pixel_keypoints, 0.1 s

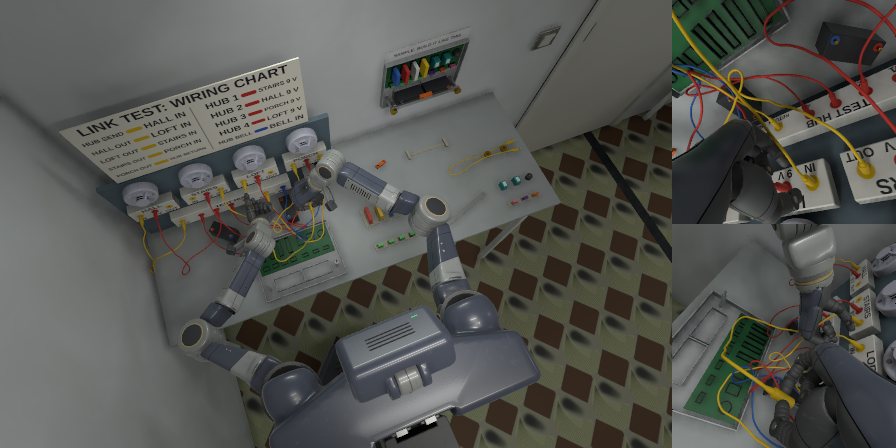R -81 -56 1353, 19 30 93, -96 25 11, 0, tips 18 35 106, 20 55 108, 7 45 63, -10 43 56, -22 42 51. L -281 -81 1381, -40 -84 36, -28 -26 -92, 16, tips 15 -25 124, 15 -69 125, 6 -44 74, -10 -40 66, -21 -39 59. Base. Camera 1474, -3 -36 -93

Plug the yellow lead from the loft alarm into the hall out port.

R464452495475472497472473496t502511494i502487491m500499501r500500500l500500500 L432520483418471487422474481t500501500i500500500m500500500r500500500l500500500 B500500500
